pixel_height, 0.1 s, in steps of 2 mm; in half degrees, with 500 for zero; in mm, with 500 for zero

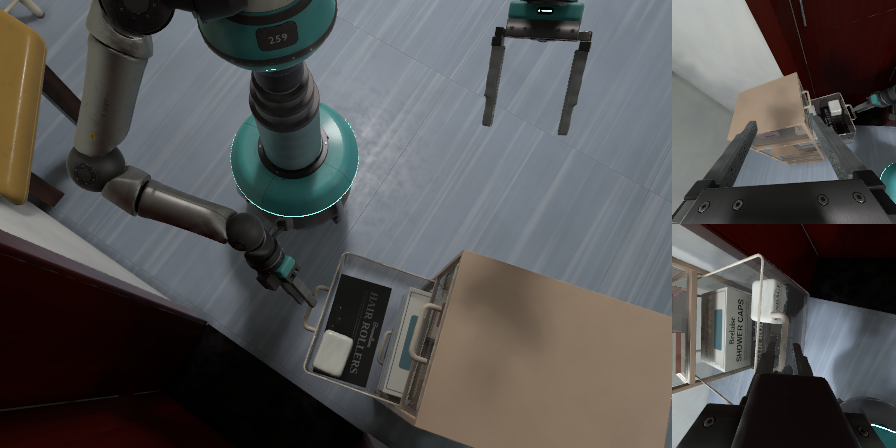R -60 1049 139, 44 79 -43, -77 57 27, 23. L 243 579 304, -7 56 -82, -90 31 29, 80. Camera 1671, 0 96 28, 100 0 0

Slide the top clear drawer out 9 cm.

R301293327500500500500 L524120546
